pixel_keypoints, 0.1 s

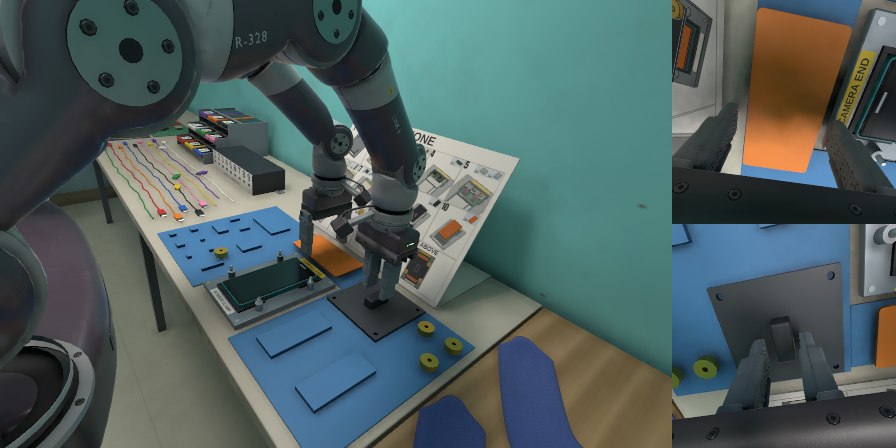R 74 107 628, -8 89 45, -62 -40 68, 30. L -24 39 773, -7 88 46, -78 24 -58, 84. Base. Camera 421, 8 -89 -46

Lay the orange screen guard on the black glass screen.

R551499500 L491454505 B500500500
